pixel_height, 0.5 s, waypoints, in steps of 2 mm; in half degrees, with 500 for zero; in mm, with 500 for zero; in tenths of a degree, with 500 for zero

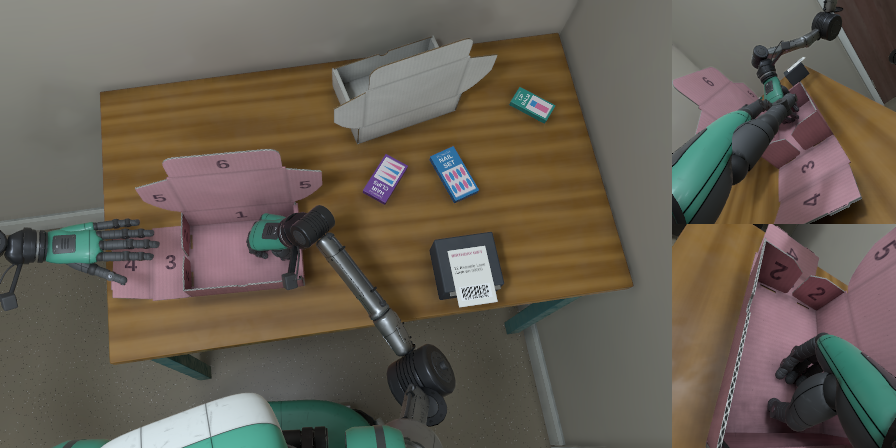R -133 1292 361, 8 100 -3, -97 8 25, 25, tips 15 25 124, 21 65 125, 4 67 125, -13 69 122, -28 71 109. L -424 1207 322, 41 91 5, -90 42 -9, 34, tips 67 -95 80, 26 -138 103, 4 -150 105, -18 -144 99, -40 -123 85. Base. Camera 2111, 0 95 31, 100 0 0

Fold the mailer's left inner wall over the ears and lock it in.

R275256400498500496514t500500500i501520502m500510503r500500500l500500500 L117260451500500500562t454606544i495532521m500543520r505536523l512517517 B500500500
